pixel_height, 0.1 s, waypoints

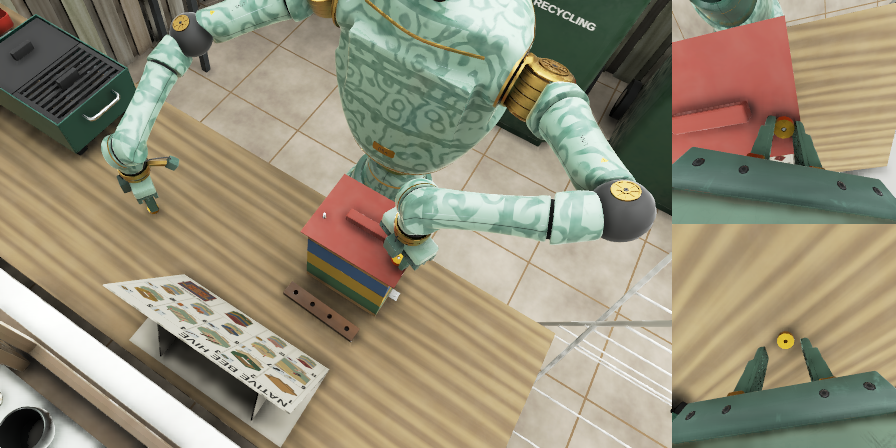R -394 1120 645, 0 100 0, 46 0 -89, 46. L 188 918 412, 0 100 0, 55 0 -83, 25. Base. Camera 1175, 6 88 47, 100 -7 0

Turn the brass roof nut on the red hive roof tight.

R149198055500499500500 L398257257500499500512 B500500500
